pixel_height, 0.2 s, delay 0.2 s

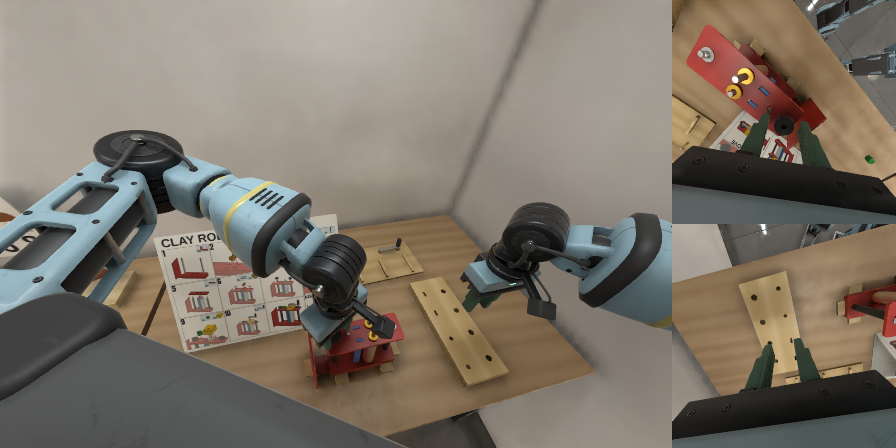R 297 437 249, -1 100 1, -98 -1 -21, 28. L 0 452 193, 1 100 1, -74 1 -68, 41. Base. Camera 617, 0 65 76, 100 0 0

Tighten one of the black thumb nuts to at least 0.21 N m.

R475302181 L334333163 B500500500
